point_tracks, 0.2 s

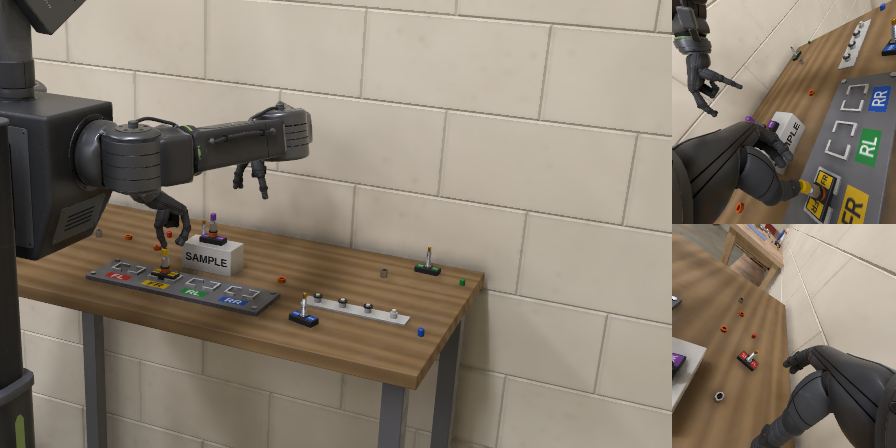R -193 -78 1966, -6 95 31, -68 -27 69, 81, tips 13 -11 103, 20 89 104, 5 89 105, -8 33 55, -18 33 50. L -341 36 1800, -6 95 31, -78 15 -61, 22, tips 12 -22 104, 20 -56 105, 5 -56 106, -8 -34 56, -18 -33 50. Base. Camera 1567, 5 -95 -31
0: (251.8, 137.1, 1.928)
1: (264.1, 194.2, 1.932)
2: (237.1, 183.6, 2.000)
3: (0.013, -0.011, 0.103)
4: (0.020, 0.089, 0.104)
5: (0.005, 0.089, 0.105)
6: (-0.008, 0.033, 0.055)
7: (-0.018, 0.033, 0.050)
10: (171.1, 184.9, 1.762)
11: (162.2, 242.0, 1.787)
12: (180.2, 238.7, 1.812)
13: (0.012, -0.022, 0.104)
14: (0.020, -0.056, 0.105)
15: (0.005, -0.056, 0.106)
16: (-0.008, -0.034, 0.056)
17: (-0.018, -0.033, 0.050)
base: (0.000, 0.000, 0.000)

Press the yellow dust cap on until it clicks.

0: (252.0, 137.1, 1.929)
1: (264.3, 194.1, 1.932)
2: (237.3, 183.6, 2.001)
3: (0.013, -0.010, 0.103)
4: (0.020, 0.089, 0.105)
10: (171.1, 185.5, 1.764)
11: (161.9, 242.6, 1.788)
12: (180.8, 239.0, 1.815)
13: (0.013, -0.020, 0.104)
14: (0.020, -0.059, 0.105)
15: (0.005, -0.059, 0.105)
